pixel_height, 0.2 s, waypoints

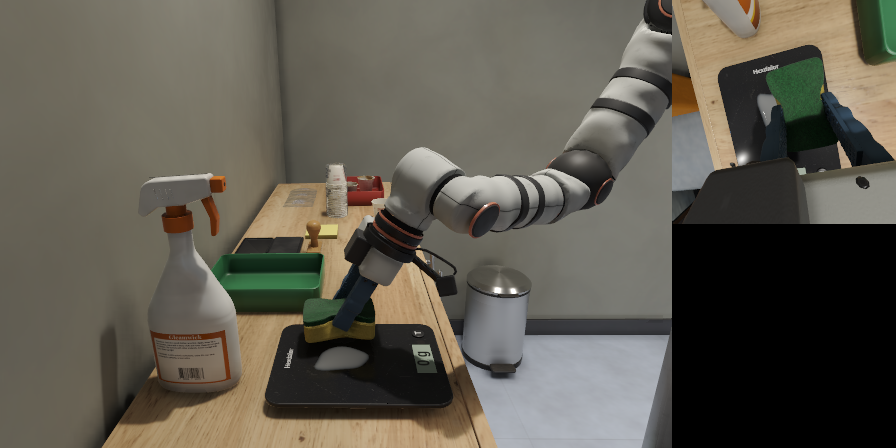R 2 306 511, -49 87 0, -2 -1 100, 45. Camera 372, -1 32 95, 100 3 0

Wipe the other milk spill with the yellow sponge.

R342334045499497501498
